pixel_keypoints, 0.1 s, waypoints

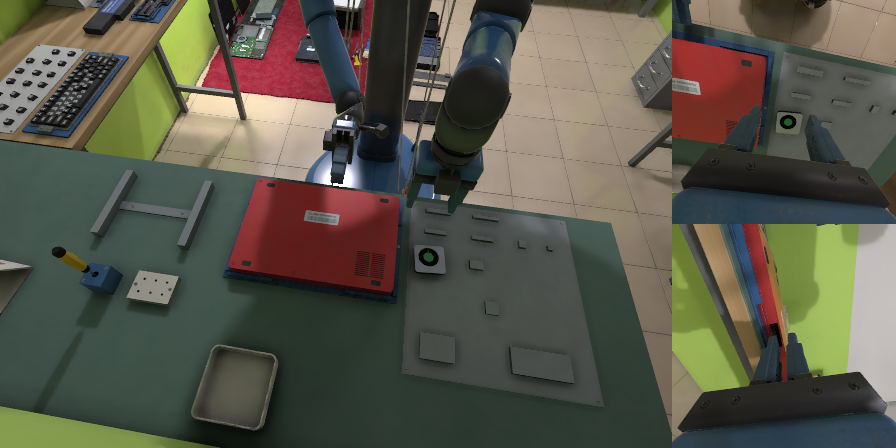R 3 -107 772, -15 85 -51, 2 -51 -86, 14. L 171 -41 631, -2 52 86, 99 14 -6, 63. Base. Camera 633, 2 -52 -86

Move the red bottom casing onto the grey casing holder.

R508370493500436493501422492 L613395500617469500571459500 B500500500
